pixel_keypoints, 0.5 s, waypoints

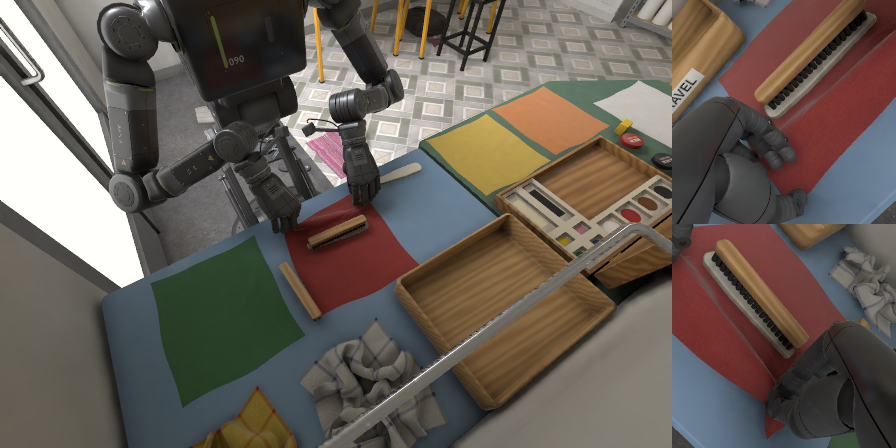R -110 -6 774, 2 57 82, 72 56 -41, 0, tips 14 40 124, 18 48 125, 4 48 126, -12 47 122, -28 49 110. L 48 -74 842, 2 58 81, -29 -77 56, 25, tips 15 -25 124, 21 -64 125, 4 -66 125, -13 -63 122, -28 -66 109. Base. Camera 663, -2 -57 -82

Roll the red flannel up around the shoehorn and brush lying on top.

R446445500450490502457499498t504522491i501489495m501493496r500500500l500500500 L519407503515446505521469499t500499501i500497501m500499501r500495500l500495500 B500500500
